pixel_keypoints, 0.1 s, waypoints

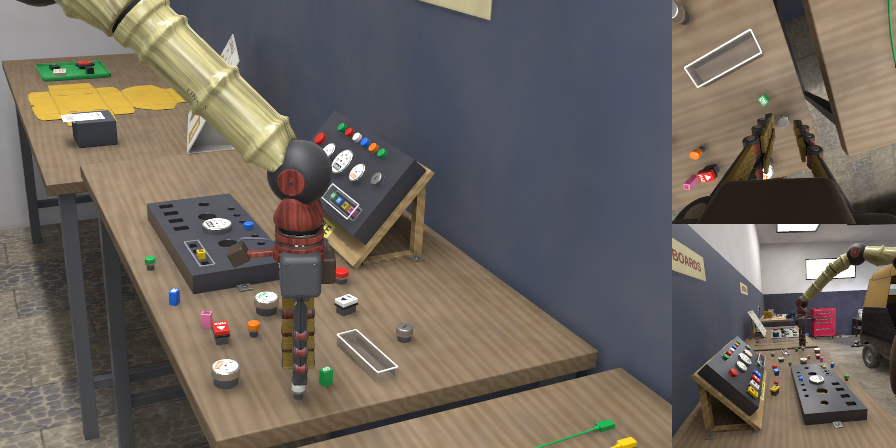R -51 191 1183, -2 92 38, 9 38 -92, 31. Camera 1545, 2 -92 -38

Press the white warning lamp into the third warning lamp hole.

R463588501461691501463719501
